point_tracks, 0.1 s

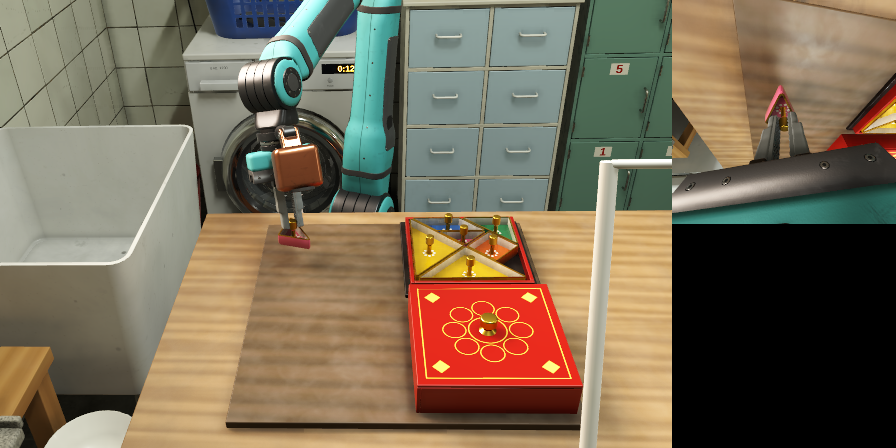R -74 -6 1145, 14 97 20, 95 -19 24, 12. Camera 705, -3 -84 -54
0: (279.6, 148.4, 1.121)
1: (281.5, 221.3, 1.141)
2: (300.2, 217.6, 1.148)

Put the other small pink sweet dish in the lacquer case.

0: (311.5, 137.9, 1.103)
1: (314.9, 211.7, 1.123)
2: (327.0, 209.7, 1.127)
